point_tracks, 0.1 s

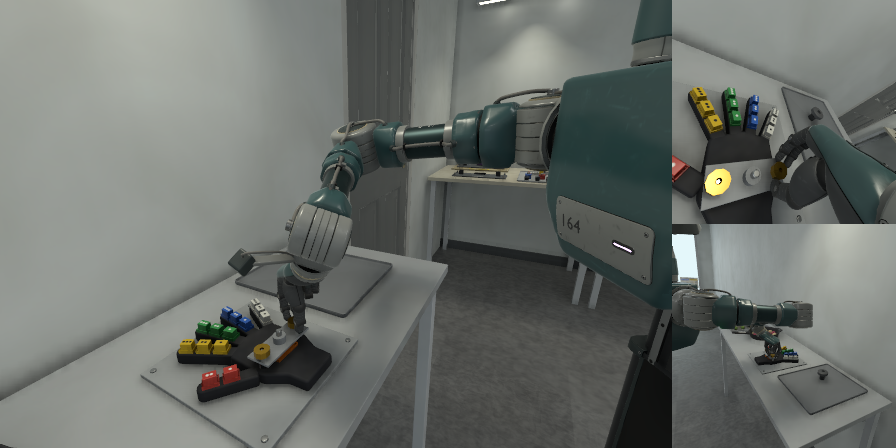R -73 168 581, 2 94 35, -40 -31 86, 24, tips 15 26 125, 24 66 126, 6 64 125, -10 43 56, -22 42 51. Base. Camera 407, -3 -95 -31
0: (289.7, 256.4, 0.539)
1: (297.7, 324.6, 0.562)
2: (290.5, 310.6, 0.600)
3: (0.015, 0.026, 0.125)
4: (0.024, 0.066, 0.126)
5: (0.006, 0.064, 0.125)
6: (-0.010, 0.043, 0.056)
7: (-0.022, 0.042, 0.051)
base: (0.000, 0.000, 0.000)

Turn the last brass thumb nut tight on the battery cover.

0: (289.6, 256.4, 0.539)
1: (298.5, 326.0, 0.558)
2: (289.8, 309.2, 0.604)
3: (0.015, 0.022, 0.124)
4: (0.024, 0.071, 0.126)
5: (0.006, 0.072, 0.125)
6: (-0.009, 0.040, 0.061)
7: (-0.022, 0.041, 0.055)
